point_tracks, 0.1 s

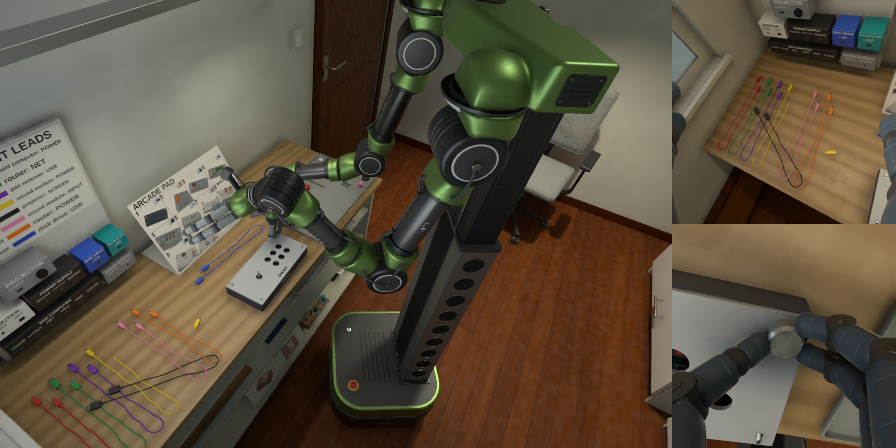R -233 33 1512, -6 68 73, 16 -71 68, 15, tips 0 -17 144, 12 16 146, -12 15 146. L -298 -8 904, -88 39 28, 9 -43 90, 126, tips 0 75 145, 12 -75 147, -12 -74 146. Base. Camera 1184, 7 -69 -72
0: (272.6, 209.4, 1.425)
1: (273.1, 234.9, 1.500)
2: (275.6, 228.3, 1.524)
3: (0.000, -0.017, 0.144)
4: (0.012, 0.016, 0.146)
5: (-0.012, 0.015, 0.146)
10: (248.0, 198.2, 0.870)
11: (216.6, 206.9, 0.969)
12: (191.7, 233.9, 0.838)
13: (0.000, 0.075, 0.145)
14: (0.012, -0.075, 0.147)
15: (-0.012, -0.074, 0.146)
base: (0.000, 0.000, 0.000)

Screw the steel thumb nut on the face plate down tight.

0: (272.6, 208.9, 1.426)
1: (271.9, 232.6, 1.507)
2: (276.2, 230.1, 1.518)
3: (0.000, -0.002, 0.139)
4: (0.012, 0.007, 0.142)
5: (-0.012, 0.006, 0.142)
10: (247.9, 198.1, 0.871)
11: (216.6, 206.8, 0.969)
12: (191.7, 233.7, 0.838)
14: (0.012, -0.074, 0.147)
base: (0.000, 0.000, -0.001)
